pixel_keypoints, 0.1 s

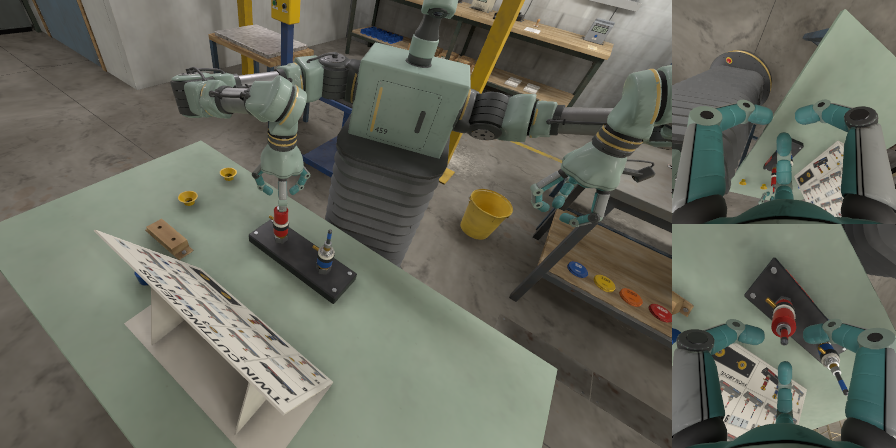R -131 -61 754, -13 70 71, 92 35 -17, 47, tips 0 -32 133, 29 15 132, -26 17 133. L 435 -23 628, -14 69 71, 39 70 -60, 29, tips 0 22 133, 19 -11 132, -20 -11 132. Base. Camera 685, 13 -69 -71

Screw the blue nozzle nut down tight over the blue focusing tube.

R431384472420447469443455481t500500500i499500500m500500500 L758407500723493503706471497t500500500i500500500m500500500 B500500500
